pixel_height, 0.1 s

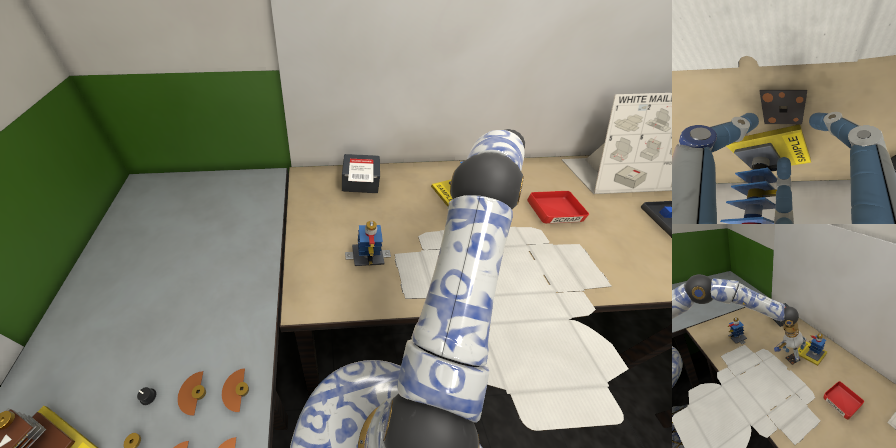R 379 642 685, -1 96 29, -87 -15 46, 66, tips 0 -41 147, 35 20 147, -35 20 147. Base. Head -15 47. Camera 691, 0 73 68, 100 0 0

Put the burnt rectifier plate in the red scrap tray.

R463202044500501500499t500500500i500500500m500500500
